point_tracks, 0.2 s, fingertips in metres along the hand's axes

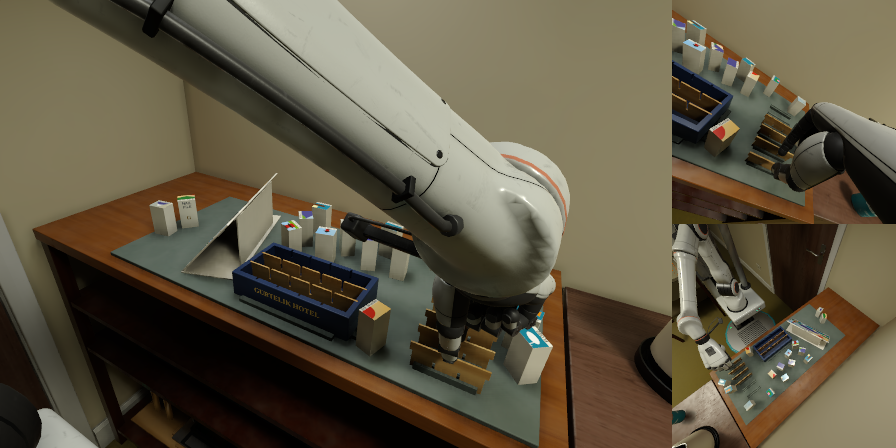R 159 154 481, -1 86 52, 57 -42 70, 4, tips 21 48 176, 22 86 178, 9 61 105, -14 57 94, -30 56 85. Base. Camera 436, 5 -89 -46
0: (473.2, 267.0, 0.419)
1: (451.6, 344.8, 0.473)
2: (457.8, 333.0, 0.490)
3 thumb: (0.021, 0.048, 0.176)
4 index: (0.022, 0.086, 0.178)
5 middle: (0.009, 0.061, 0.105)
6 ring: (-0.014, 0.057, 0.094)
7 little: (-0.030, 0.056, 0.085)
base: (0.000, 0.000, 0.000)

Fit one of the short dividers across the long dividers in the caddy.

0: (469.4, 273.9, 0.425)
1: (448.7, 350.1, 0.478)
2: (454.9, 338.3, 0.495)
7 little: (-0.029, 0.055, 0.084)
